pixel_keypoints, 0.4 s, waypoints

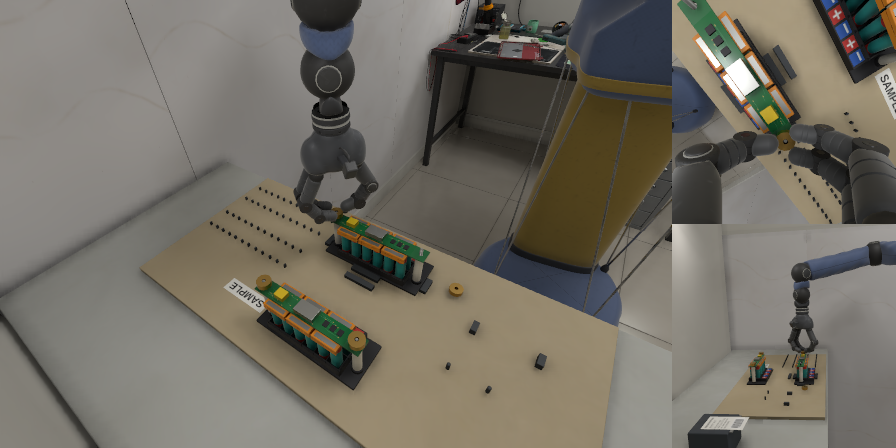R 3 -23 654, 6 74 68, -95 24 -18, 12, tips 0 -18 158, 15 16 161, -15 17 161. Base. Camera 529, -5 -74 -67

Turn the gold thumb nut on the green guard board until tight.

R498401503507479502495484501t500501499i500500499m500500499 B500500500
